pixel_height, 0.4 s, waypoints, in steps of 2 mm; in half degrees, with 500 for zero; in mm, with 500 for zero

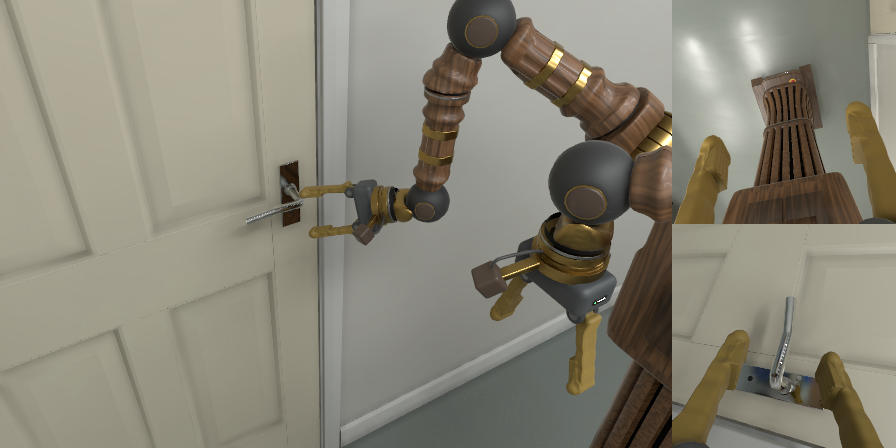R -33 656 855, -92 30 24, -22 -92 33, 60. L 225 500 424, 0 100 0, -50 1 87, 100. Camera 1701, 1 62 78, 100 -1 0

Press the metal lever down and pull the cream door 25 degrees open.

R309212521503497506500 L539342600
